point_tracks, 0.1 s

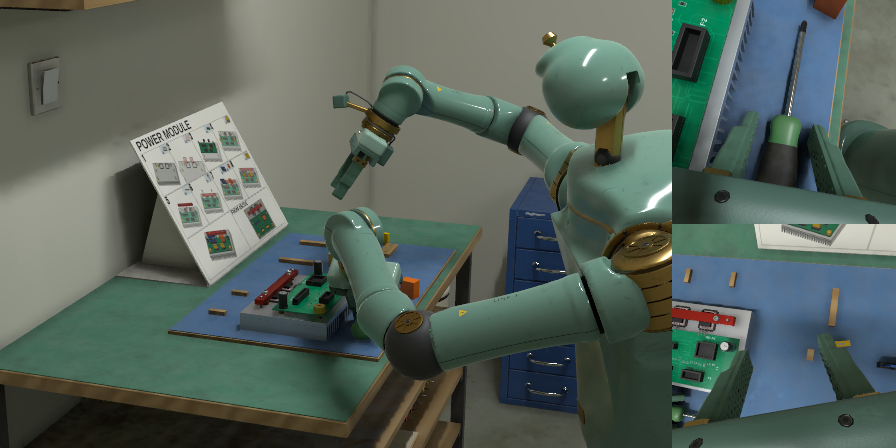R 6 -67 2046, -54 81 21, -3 -27 96, 60. L 63 149 1866, 17 64 75, 95 10 -30, 46. Camera 702, 1 -96 -29
0: (374.3, 131.6, 2.020)
1: (338.9, 191.5, 2.007)
2: (337.3, 181.0, 2.084)
10: (361.7, 268.8, 1.776)
11: (391.8, 314.8, 1.856)
12: (354.0, 310.1, 1.876)

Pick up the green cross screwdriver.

0: (374.4, 131.6, 2.020)
1: (339.1, 191.4, 2.007)
2: (337.4, 180.9, 2.084)
10: (361.7, 268.6, 1.776)
11: (391.9, 314.6, 1.856)
12: (354.0, 309.9, 1.876)
